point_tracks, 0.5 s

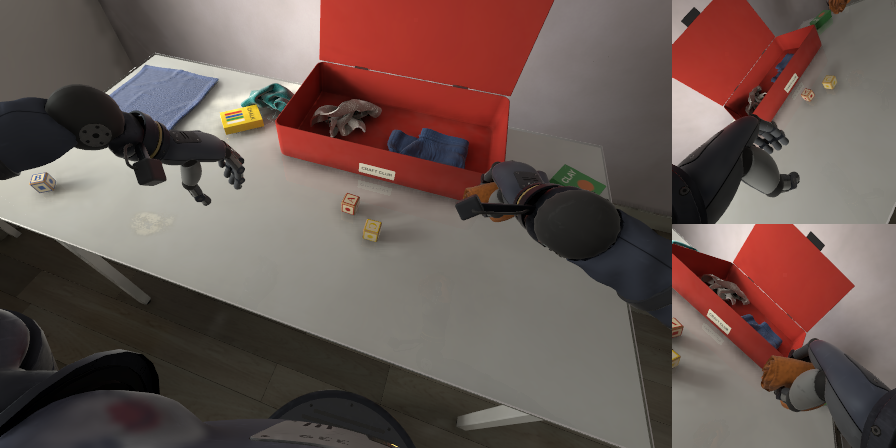R 260 -35 559, 4 33 94, 13 -94 32, 13, tips 14 36 124, 21 63 126, 4 65 125, -13 60 122, -27 61 109. L -205 -60 569, 0 57 82, -74 55 -39, 44, tips 15 -17 124, 21 -77 125, 4 -76 125, -13 -77 121, -28 -79 109. Base. Head 15 55. Camera 600, 0 -57 -82
0: (518.7, 169.3, 0.446)
1: (484.5, 211.6, 0.554)
2: (484.2, 194.2, 0.564)
3: (0.014, 0.036, 0.124)
4: (0.021, 0.063, 0.126)
5: (0.004, 0.065, 0.125)
6: (-0.013, 0.060, 0.122)
7: (-0.027, 0.061, 0.109)
10: (195.9, 135.0, 0.471)
11: (203.5, 198.3, 0.557)
12: (235.1, 180.0, 0.581)
13: (0.015, -0.017, 0.124)
14: (0.021, -0.077, 0.125)
15: (0.004, -0.076, 0.125)
16: (-0.013, -0.077, 0.121)
17: (-0.028, -0.079, 0.109)
base: (0.000, 0.000, 0.000)
head: (0.260, 0.961)

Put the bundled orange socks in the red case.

0: (518.6, 169.3, 0.446)
1: (484.4, 208.1, 0.556)
2: (484.2, 197.6, 0.562)
3: (0.016, 0.041, 0.123)
4: (0.021, 0.059, 0.125)
5: (0.004, 0.062, 0.124)
6: (-0.012, 0.059, 0.122)
7: (-0.027, 0.060, 0.109)
10: (195.9, 135.0, 0.471)
11: (203.5, 198.4, 0.557)
12: (235.2, 180.0, 0.581)
16: (-0.013, -0.077, 0.122)
base: (0.020, 0.001, 0.062)
